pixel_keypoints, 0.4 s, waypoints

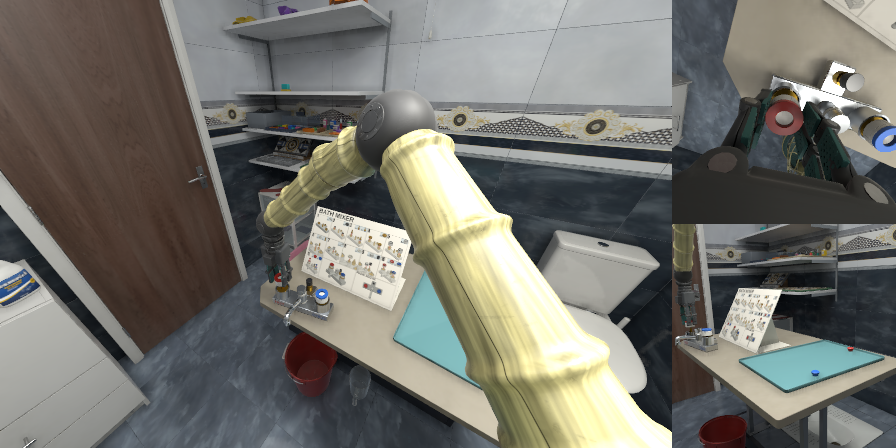R -203 193 815, 0 86 52, 93 19 -31, 42. Base. Camera 703, 0 -86 -51

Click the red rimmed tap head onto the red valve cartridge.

R440539502439576500450581505 B500500500
